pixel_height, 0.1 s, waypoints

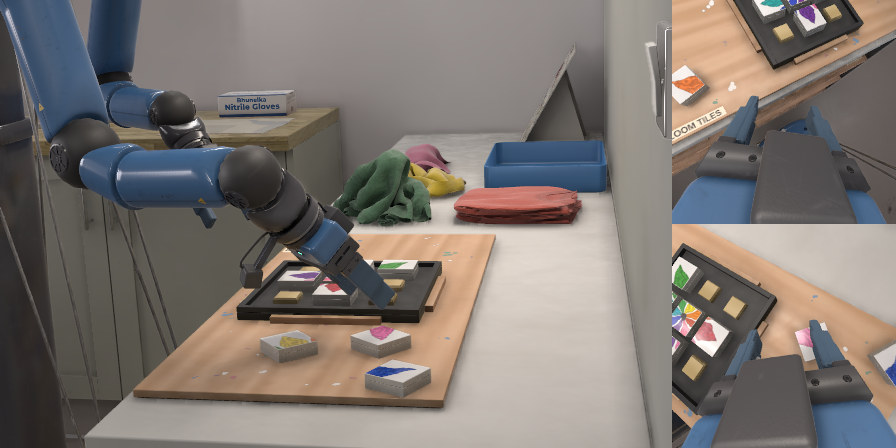R 19 381 1334, 59 74 33, 49 0 -87, 70. L -196 361 1753, 44 72 -54, -77 0 -63, 70. Base. Camera 459, -1 22 98, 100 5 0

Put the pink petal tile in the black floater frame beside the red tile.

R378298075500482500500 L228213099500501500500 B500500500
